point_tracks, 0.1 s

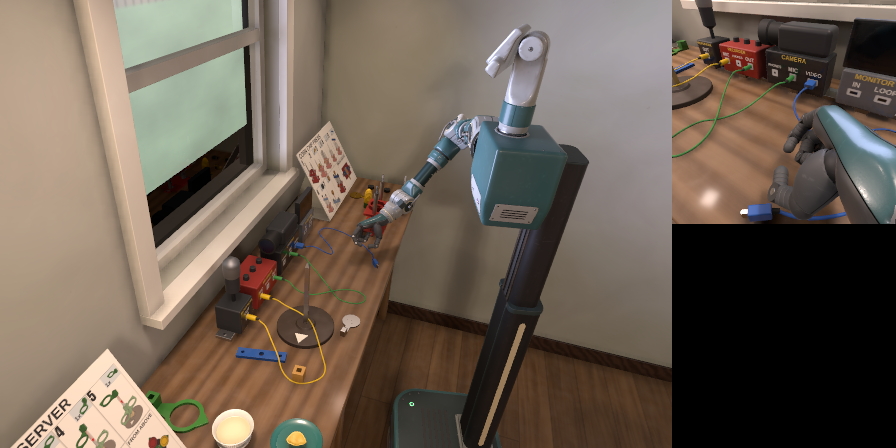R 100 87 1675, -20 97 -11, -98 -20 -5, 8, tips 18 30 106, 18 64 108, 7 44 74, -10 40 66, -21 39 60. Base. Camera 1006, 6 -85 -52
0: (369.7, 214.6, 1.688)
1: (367.3, 248.6, 1.676)
2: (359.4, 247.0, 1.674)
3: (0.018, 0.030, 0.106)
4: (0.018, 0.064, 0.108)
5: (0.007, 0.044, 0.074)
6: (-0.010, 0.040, 0.066)
7: (-0.021, 0.039, 0.060)
base: (0.000, 0.000, 0.000)

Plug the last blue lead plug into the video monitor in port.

0: (375.2, 215.0, 1.689)
1: (370.9, 248.8, 1.686)
2: (363.3, 246.9, 1.681)
3: (0.017, 0.030, 0.106)
4: (0.017, 0.063, 0.108)
5: (0.007, 0.044, 0.075)
7: (-0.021, 0.039, 0.059)
